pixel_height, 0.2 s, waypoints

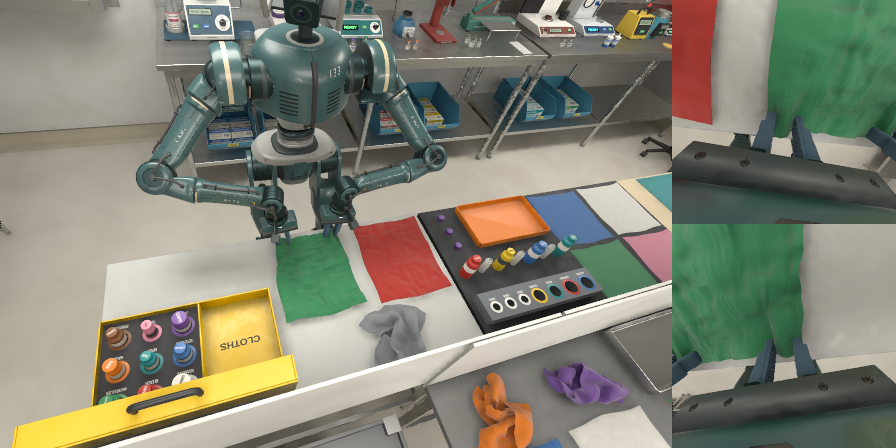R -58 945 671, 14 99 1, -95 14 -30, 24. L 99 945 721, -12 99 -7, -95 -13 -29, 24. Base. Camera 961, 10 77 63, 99 -13 0

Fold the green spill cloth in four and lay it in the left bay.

R281241015500500500503 L330232015500500500503 B500500500
